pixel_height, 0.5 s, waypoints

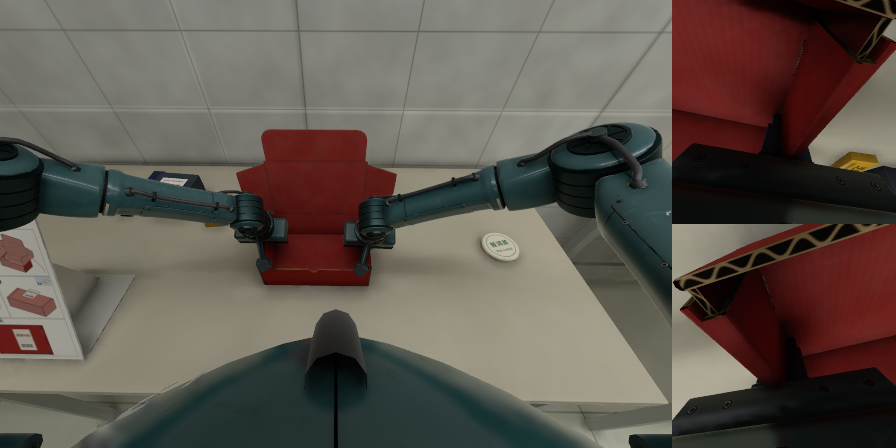R 74 549 421, 1 92 39, -100 -1 6, 10. L -165 545 432, 0 92 40, -100 0 1, 10. Base. Head 0 48. Camera 570, 0 74 67, 100 0 0

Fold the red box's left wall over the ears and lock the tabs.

R364249002502501500499 L273246000500500500499 B500500500
